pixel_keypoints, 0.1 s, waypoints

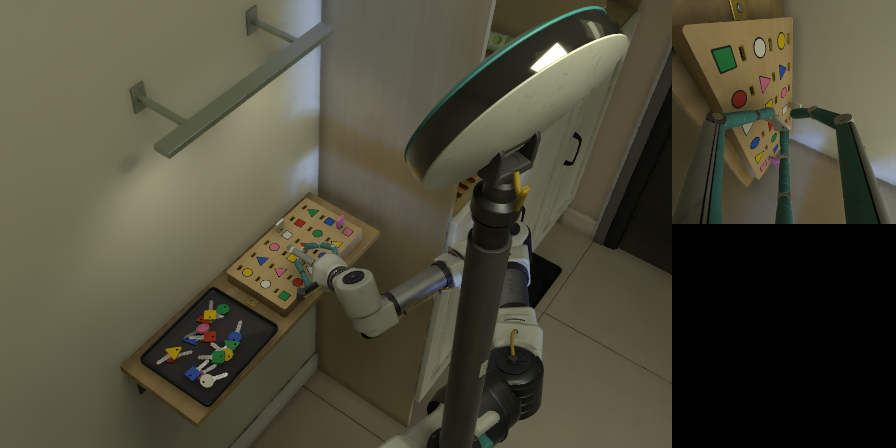R -87 68 1859, -46 -24 86, 10 -97 -22, 30, tips 0 -23 199, 15 9 199, -20 13 200. Base. Camera 1514, 3 -67 -74

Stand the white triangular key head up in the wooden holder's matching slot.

R485566502462554501463533503t500503500i500500500m503497499 B500500500
